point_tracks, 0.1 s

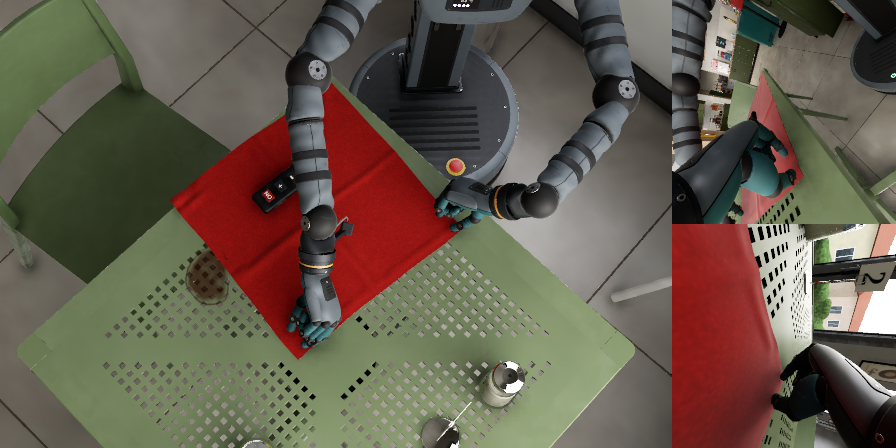R -66 197 1816, -57 65 49, 64 73 -23, 11, tips 15 29 125, 15 68 126, 7 44 74, -10 40 66, -21 39 60. L 212 -9 1894, -40 58 71, 64 73 -23, 11, tips 15 -30 124, 15 -68 126, 7 -43 74, -10 -40 66, -21 -39 59. Camera 2541, 2 -33 -94
0: (336.6, 291.1, 1.756)
1: (292.9, 325.9, 1.819)
2: (303.9, 339.1, 1.812)
3: (0.015, 0.029, 0.125)
4: (0.015, 0.068, 0.126)
5: (0.007, 0.044, 0.074)
6: (-0.010, 0.040, 0.066)
7: (-0.021, 0.039, 0.060)
10: (480.4, 179.1, 1.809)
11: (453.5, 224.2, 1.890)
12: (442.6, 212.4, 1.898)
13: (0.015, -0.030, 0.124)
14: (0.015, -0.068, 0.126)
15: (0.007, -0.043, 0.074)
16: (-0.010, -0.040, 0.066)
17: (-0.021, -0.039, 0.059)

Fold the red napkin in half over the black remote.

0: (336.6, 291.2, 1.757)
1: (292.8, 325.9, 1.819)
2: (303.7, 339.0, 1.812)
4: (0.014, 0.067, 0.126)
5: (0.007, 0.043, 0.074)
10: (480.3, 179.1, 1.810)
11: (453.6, 224.3, 1.891)
12: (442.4, 212.2, 1.898)
13: (0.015, -0.028, 0.125)
14: (0.014, -0.067, 0.126)
15: (0.006, -0.043, 0.074)
16: (-0.010, -0.040, 0.065)
17: (-0.021, -0.039, 0.060)
